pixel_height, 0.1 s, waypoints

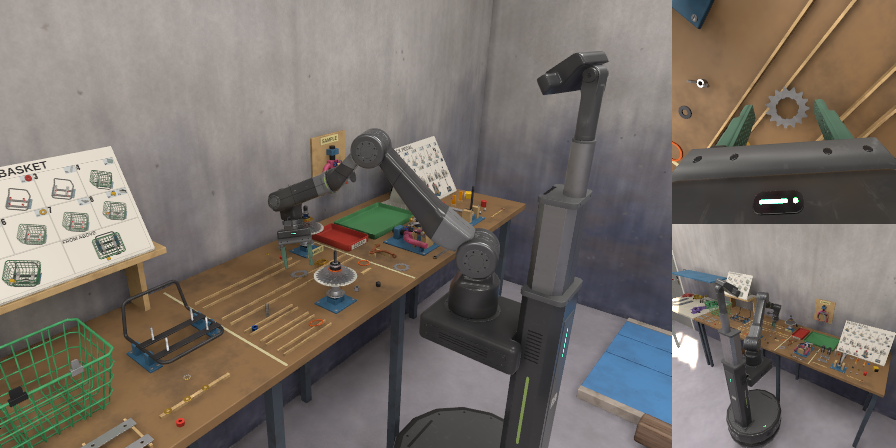R -135 763 1519, 12 96 -25, -99 11 -5, 74. Base. Camera 812, 0 38 93, 100 1 0

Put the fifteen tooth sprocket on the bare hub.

R298269021501501500500 B500500500
